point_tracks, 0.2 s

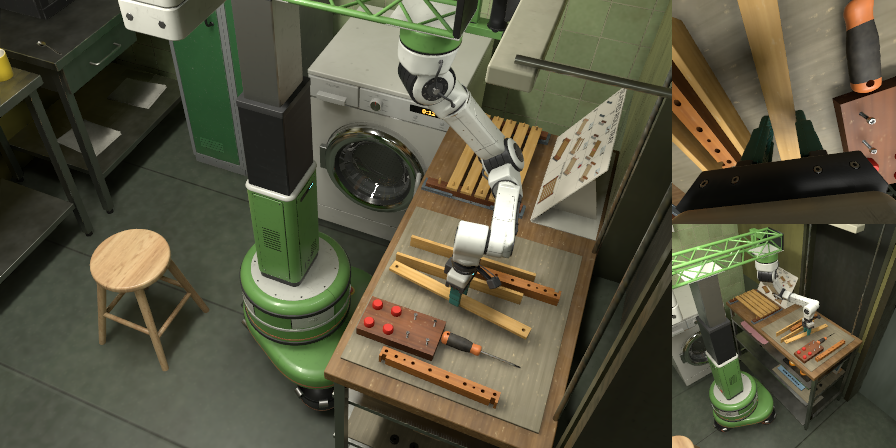R 321 187 1725, 1 68 73, -56 61 -56, 33. Base. Camera 2311, -1 -68 -73
0: (463.6, 265.3, 1.638)
1: (462.1, 287.8, 1.740)
2: (452.8, 301.3, 1.711)
base: (0.000, 0.000, 0.000)

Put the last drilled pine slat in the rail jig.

0: (465.1, 244.8, 1.643)
1: (460.4, 271.9, 1.737)
2: (457.8, 277.3, 1.725)
